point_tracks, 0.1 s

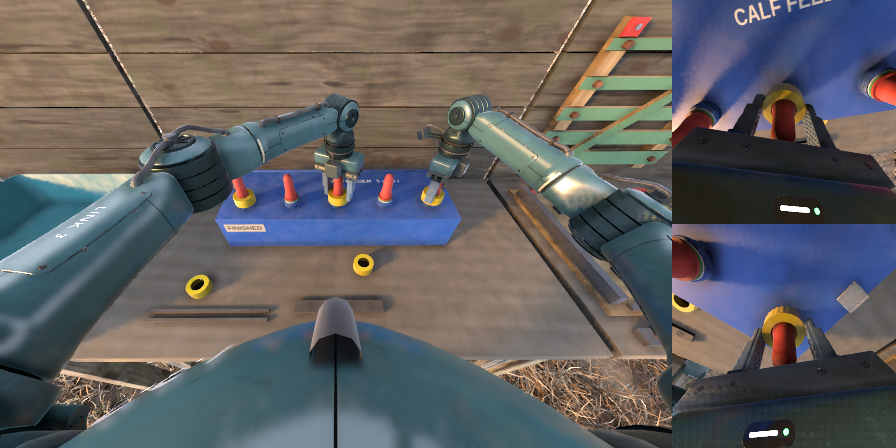R 267 -86 609, -1 67 74, 64 -57 52, 54. L 7 -85 609, -1 67 74, 91 32 -27, 54. Base. Head 0 48. Camera 555, 0 -67 -74
0: (450.5, 151.6, 0.520)
1: (427.3, 198.5, 0.590)
2: (438.7, 185.0, 0.628)
10: (338.4, 151.7, 0.520)
11: (350.0, 195.5, 0.599)
12: (325.3, 188.0, 0.619)
base: (0.000, 0.000, 0.000)
head: (-0.001, 0.835)

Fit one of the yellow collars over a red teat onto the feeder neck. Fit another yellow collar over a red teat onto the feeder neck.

0: (450.1, 152.1, 0.522)
1: (430.5, 201.9, 0.584)
2: (435.2, 182.7, 0.638)
10: (338.7, 152.1, 0.521)
11: (354.0, 193.7, 0.606)
12: (321.7, 190.2, 0.614)
head: (0.000, 0.833)
